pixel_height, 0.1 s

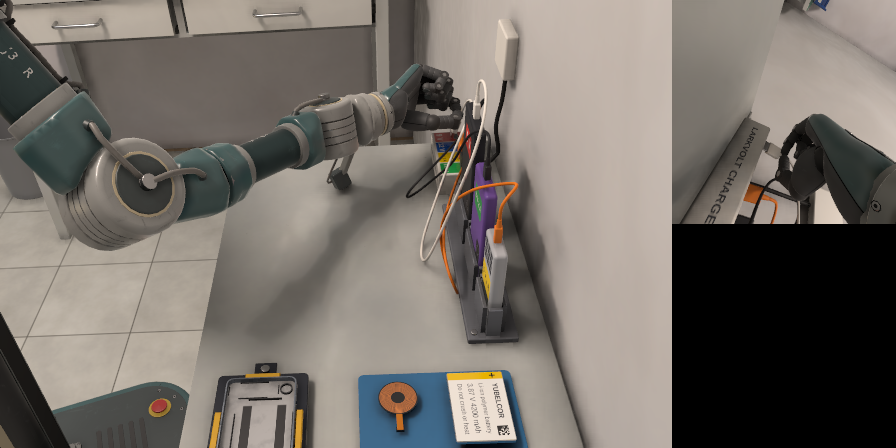R 157 522 891, 98 19 -4, 6 -9 99, 0, tips 17 39 106, 19 52 109, 7 44 67, -10 41 59, -22 40 53. Base. Camera 597, -4 63 78, 100 6 0

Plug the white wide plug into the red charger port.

R465110077500500500501t503514491i503486490m500500499r500501499l500500500 B500500500
